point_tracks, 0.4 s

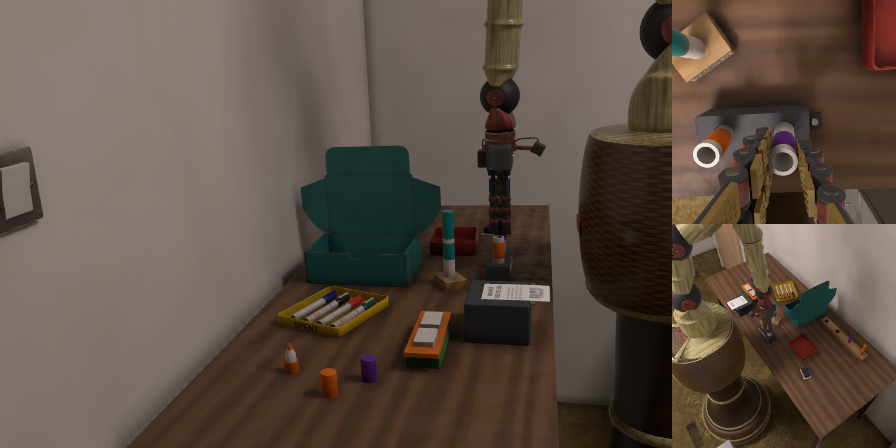R 363 -2 1531, 7 96 26, 28 -27 92, 22. Base. Camera 531, -7 -96 -26
0: (499.3, 168.6, 1.500)
1: (499.1, 224.8, 1.511)
2: (500.3, 219.8, 1.550)
base: (0.000, 0.000, 0.000)

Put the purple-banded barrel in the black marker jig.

0: (499.5, 177.5, 1.505)
1: (499.3, 233.2, 1.518)
2: (500.3, 228.4, 1.553)
